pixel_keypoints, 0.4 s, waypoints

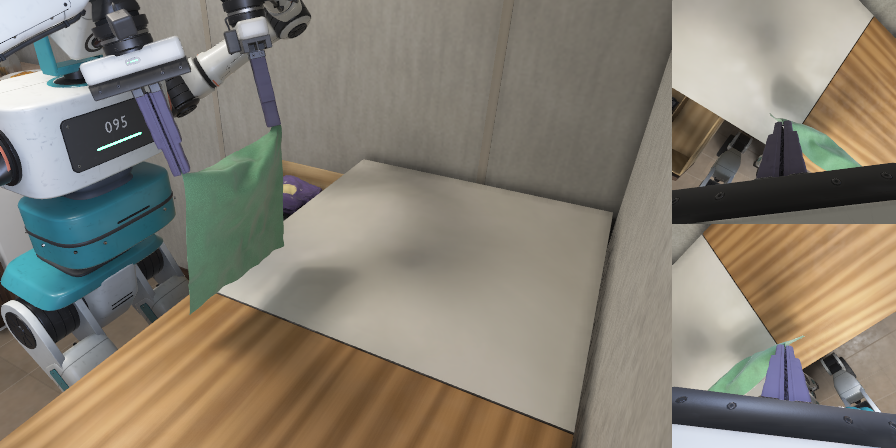R -228 -85 727, 26 87 42, -93 34 -13, 2. L -115 -189 900, 20 92 34, 23 30 -93, 2. Base. Camera 1417, -1 -86 -51

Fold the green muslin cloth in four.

R309289500350408500338414500 L419240500437343497435342503 B500500500
